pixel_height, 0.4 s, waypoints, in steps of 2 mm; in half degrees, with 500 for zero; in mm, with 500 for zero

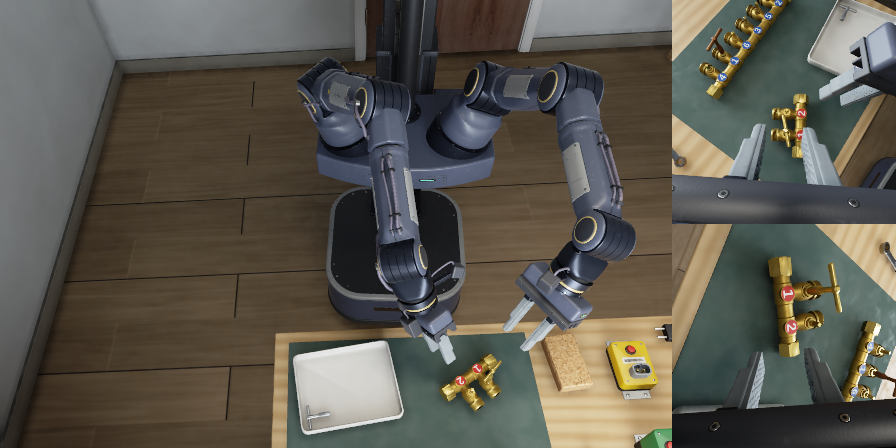R 156 1043 445, 35 86 -37, 46 -50 -73, 38. L 276 928 422, -46 82 -34, -53 5 85, 33. Camera 1941, -4 81 58, 100 4 0

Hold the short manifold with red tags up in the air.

R444353447499498502500 L518333506500500500500
